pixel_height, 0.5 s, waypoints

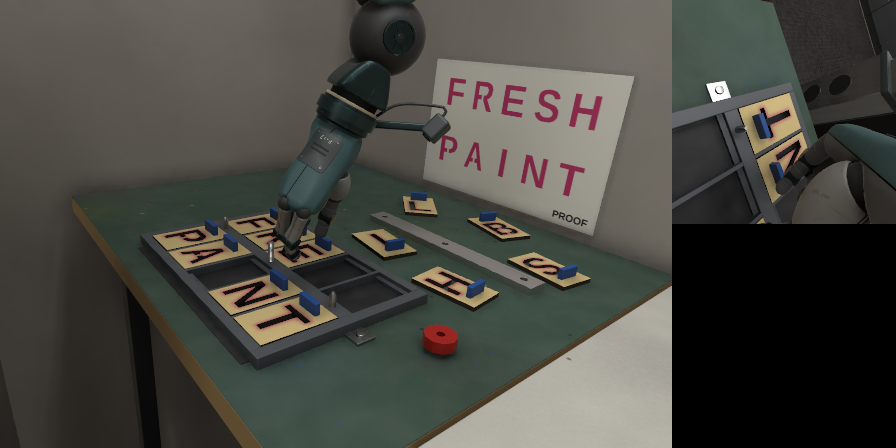R -21 223 525, -8 90 44, -60 31 -74, 19, tips 16 23 124, 16 70 125, 6 44 74. Base. Camera 285, 2 36 93, 100 -5 0

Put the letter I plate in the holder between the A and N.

R357227060527431447501t500500500i500500500m500500500 B500500500
